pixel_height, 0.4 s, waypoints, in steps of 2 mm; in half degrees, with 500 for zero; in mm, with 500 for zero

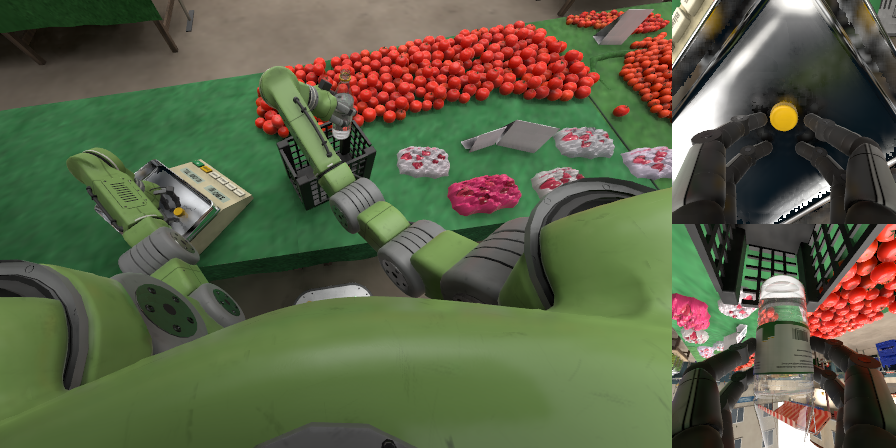R 19 514 580, 57 65 50, -65 -1 76, 52, tips 18 -34 146, 18 33 146, -18 32 146, -18 -34 146. L -558 694 315, 0 100 0, 16 0 -99, 40, tips 18 29 145, 18 -27 145, -18 -21 144, -18 22 145. Camera 1540, 0 93 37, 100 0 0

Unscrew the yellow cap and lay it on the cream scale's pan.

R341108514500500500485t500535486i501451476m501452476r501550477 L170212423500500500509t500503502i500492502m500491502r500508501
